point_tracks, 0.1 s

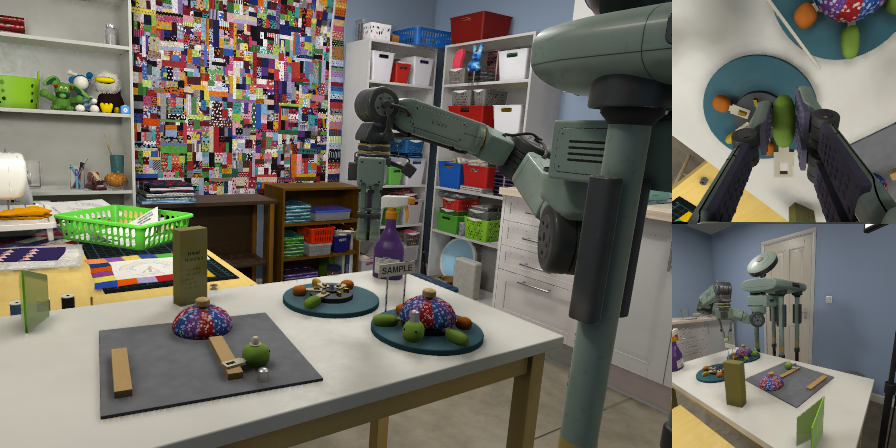R 66 13 1035, -5 98 18, -15 17 -97, 18. Base. Camera 365, 5 -98 -18
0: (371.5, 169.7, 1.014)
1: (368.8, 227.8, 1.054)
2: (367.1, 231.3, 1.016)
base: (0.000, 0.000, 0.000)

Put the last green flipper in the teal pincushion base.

0: (382.3, 175.8, 1.053)
1: (378.5, 231.5, 1.093)
2: (379.1, 235.0, 1.057)
